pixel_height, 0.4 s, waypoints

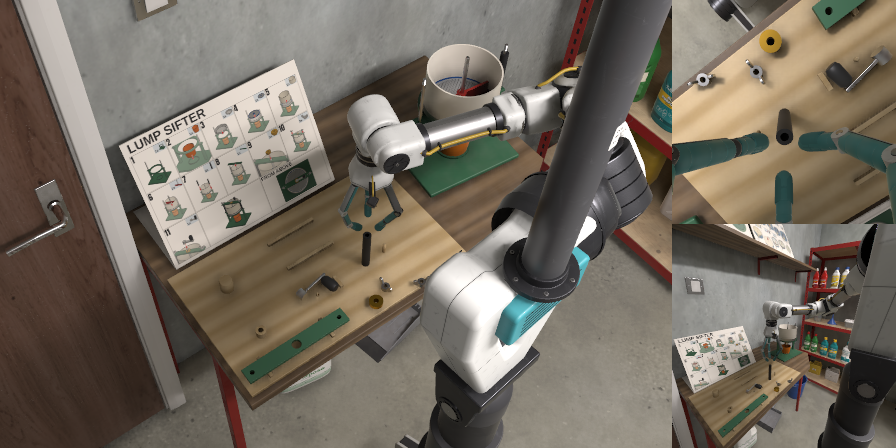R 72 1385 1015, 0 100 0, -87 0 50, 29, tips 0 -21 199, 18 10 199, -19 11 199. Base. Camera 1543, 0 81 59, 100 0 0

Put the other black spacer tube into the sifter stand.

R366241088500501501499t500501500i500500500m501500500 B500500500
